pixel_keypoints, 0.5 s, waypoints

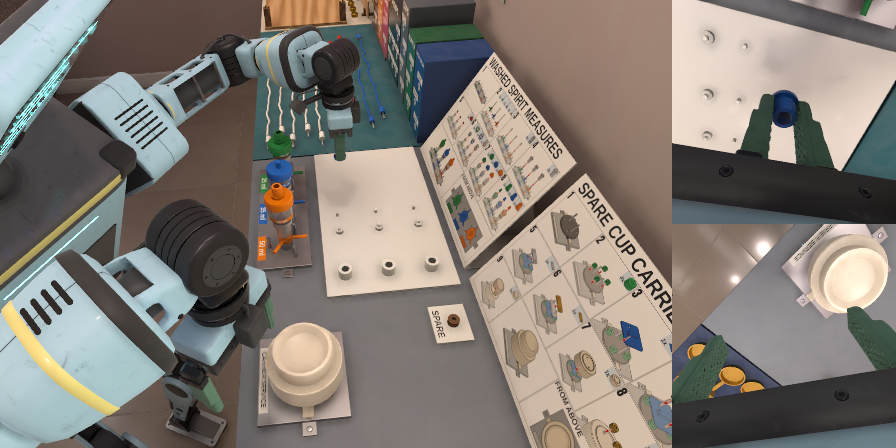R -118 166 568, 4 70 71, 41 -66 63, 110. L 9 -163 1018, 4 70 72, -9 -71 70, 20. Base. Camera 755, -4 -70 -71

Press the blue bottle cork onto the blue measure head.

R384615500 L449302440455375439456383451
